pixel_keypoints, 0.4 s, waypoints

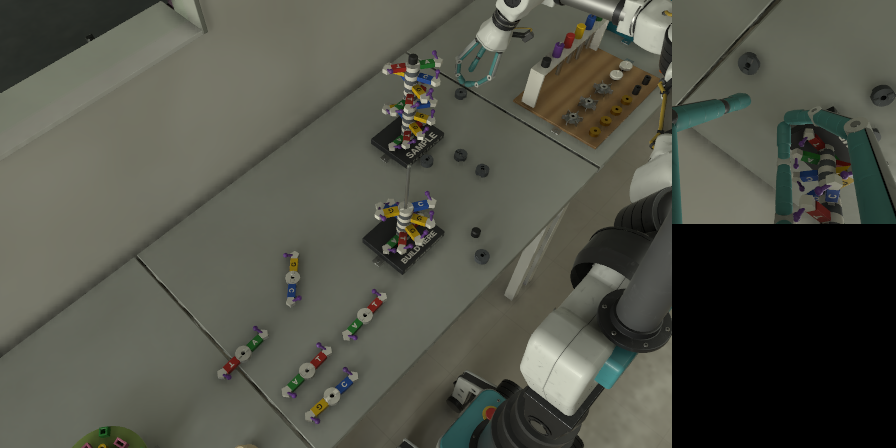R 336 -371 1467, -22 43 88, -42 77 -48, 27, tips 0 -46 200, 6 3 200, -6 3 200. Base. Camera 1936, -6 -54 -84

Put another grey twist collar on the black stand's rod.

R633256570626289566612299574t500500500i500500500m501500500 B500500500
